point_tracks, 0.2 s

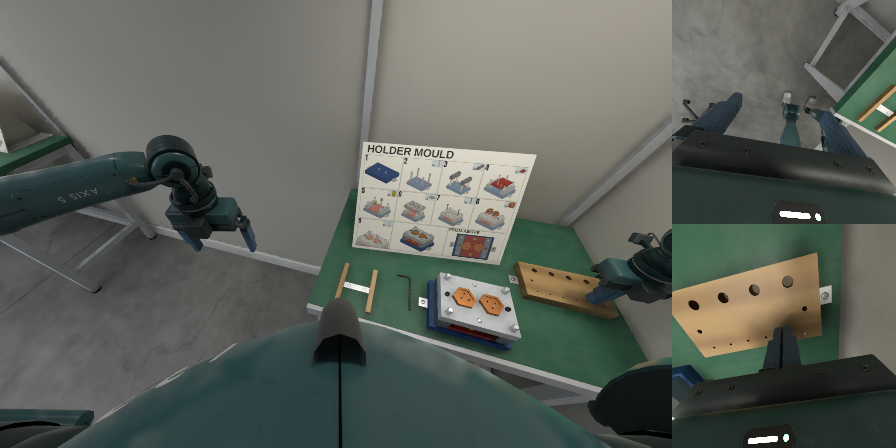R 616 175 531, 1 67 74, 96 20 -19, 1. L -243 46 490, 0 67 74, 100 1 -1, 110. Base. Camera 555, 0 -67 -74
0: (646.5, 271.1, 0.442)
1: (589.4, 295.8, 0.533)
2: (600.1, 298.2, 0.529)
10: (199.2, 203.9, 0.401)
11: (253.5, 244.5, 0.489)
12: (194.3, 243.9, 0.491)
base: (0.000, 0.000, 0.000)

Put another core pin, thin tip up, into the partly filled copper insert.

0: (652.8, 267.9, 0.433)
1: (594.0, 293.7, 0.524)
2: (604.2, 295.9, 0.520)
10: (199.2, 203.8, 0.401)
11: (253.5, 244.4, 0.489)
12: (194.3, 243.8, 0.490)
